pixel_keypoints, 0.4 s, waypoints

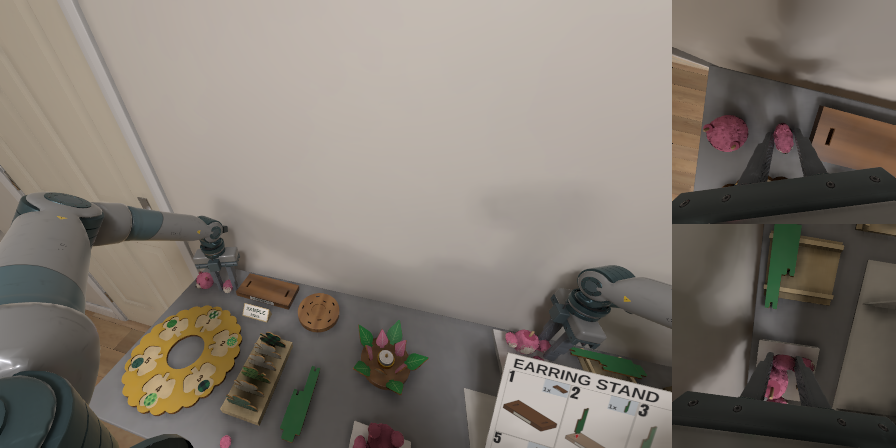R 570 332 696, 1 80 60, -27 58 -77, 38. L -388 223 927, 0 80 60, 99 -7 9, 37. Base. Camera 747, 0 -80 -60

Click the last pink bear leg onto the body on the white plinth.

R731647508704672501710696513 L383555500395590498389591502 B500500500
